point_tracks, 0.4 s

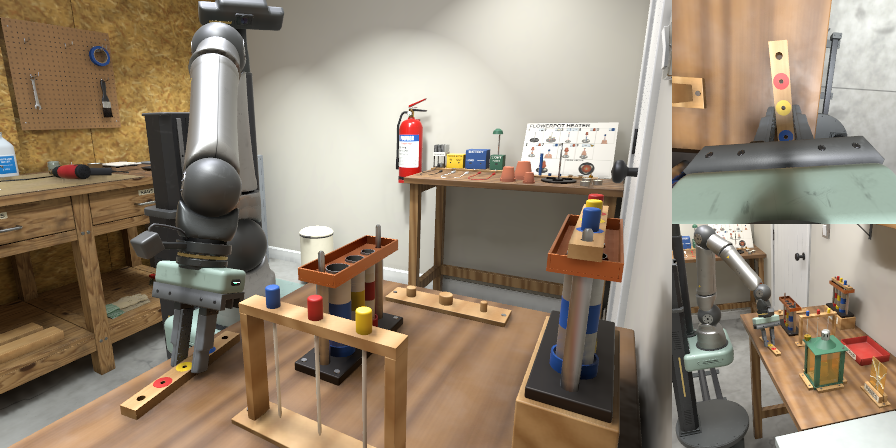R -188 174 550, -11 99 -5, -91 -8 40, 23. Camera 312, -2 -97 -24
0: (200.7, 265.2, 0.555)
1: (202.2, 362.0, 0.541)
2: (176.1, 354.9, 0.559)

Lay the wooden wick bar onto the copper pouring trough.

0: (198.9, 256.9, 0.553)
1: (194.0, 352.1, 0.543)
2: (181.6, 349.1, 0.551)
